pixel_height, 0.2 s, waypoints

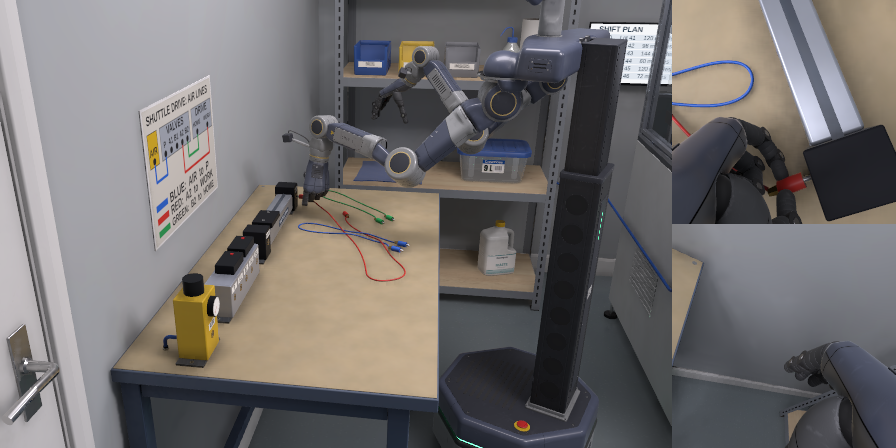R 180 498 2145, 0 100 0, -84 0 54, 96, tips 15 -12 123, 21 106 124, 4 106 125, -13 107 122, -28 104 102. L -93 687 1877, -21 82 54, -1 -55 84, 1, tips 18 -36 106, 21 -59 108, 7 -45 62, -10 -43 55, -22 -42 51. Base. Camera 725, 0 38 92, 100 0 0

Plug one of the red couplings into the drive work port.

R389117227500500500500 L304197037500500500499t503488493i500512493m500500500r500501501l500500500 B500500499
